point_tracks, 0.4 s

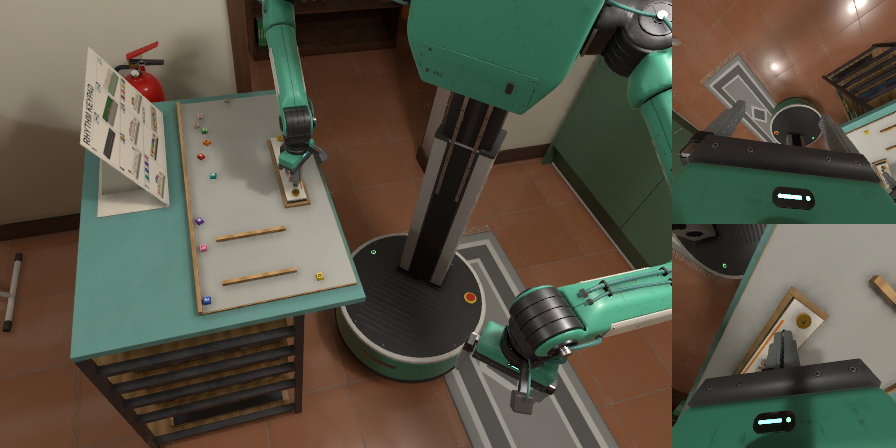R -113 -130 1382, -6 62 78, -49 66 -56, 2. L 263 257 792, -6 63 78, -87 -41 26, 110. Base. Camera 1063, 6 -63 -78
0: (295.7, 146.8, 1.288)
1: (298.0, 175.5, 1.388)
2: (293.8, 180.2, 1.375)
10: (520.3, 348.1, 0.698)
11: (457.1, 359.7, 0.809)
12: (532.8, 398.8, 0.774)
base: (0.000, 0.000, 0.000)

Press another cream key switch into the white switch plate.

0: (295.4, 147.3, 1.290)
1: (297.8, 176.4, 1.389)
2: (294.0, 180.6, 1.378)
10: (520.4, 348.0, 0.698)
11: (457.2, 359.6, 0.809)
12: (532.8, 398.7, 0.774)
